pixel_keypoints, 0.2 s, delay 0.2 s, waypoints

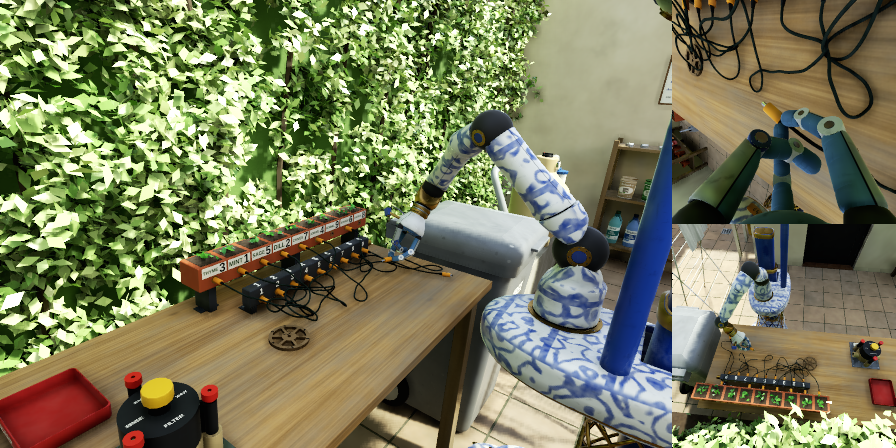R 176 101 1294, -51 86 -3, 69 43 58, 14, tips 0 29 102, 9 0 143, -8 1 144. Base. Camera 602, 4 -95 -32

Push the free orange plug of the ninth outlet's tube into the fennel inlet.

R560488512533526550539533536t500499499i484499491m516498492 B500500500
